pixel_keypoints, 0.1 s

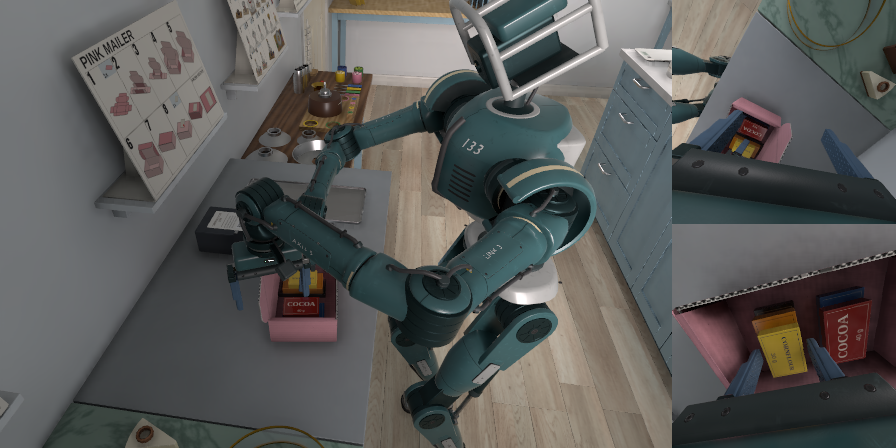R -80 131 1150, -11 78 62, 0 62 -78, 62. L -115 130 838, 1 79 62, -96 17 -21, 110. Base. Camera 869, 0 -78 -62

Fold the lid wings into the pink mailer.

R472523500469560499467595499 L418511520390590527460581510 B500500500
